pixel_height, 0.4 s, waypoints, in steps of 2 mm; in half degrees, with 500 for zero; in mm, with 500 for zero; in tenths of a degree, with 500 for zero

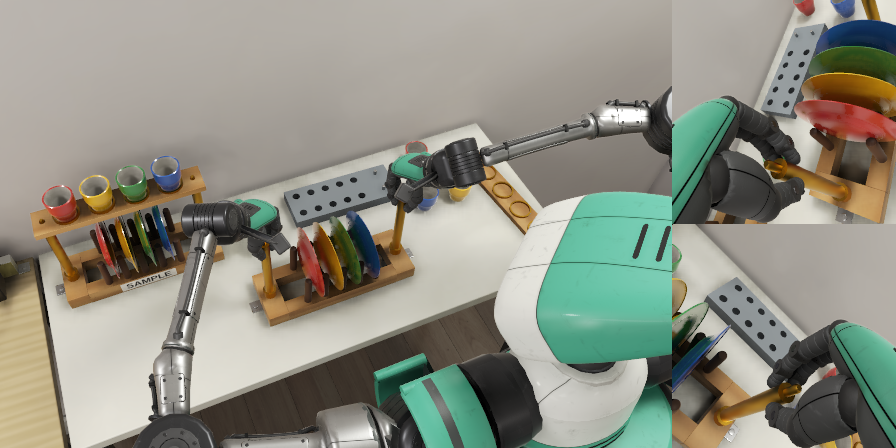R 141 917 748, 0 100 0, -55 0 83, 10, tips 15 35 124, 24 60 125, 6 60 125, -10 42 56, -22 41 51. L -110 920 643, 1 100 -1, -39 -1 -92, 10, tips 16 -35 124, 24 -59 125, 7 -60 125, -10 -42 56, -22 -42 51. Base. Camera 1946, 1 80 60, 100 -2 0

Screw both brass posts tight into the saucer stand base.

R402201515500598500490t502508498i499494498m500496498r500501499l501500500 L262246514501597500490t498488496i499505498m500506497r500500499l500500500 B500500500
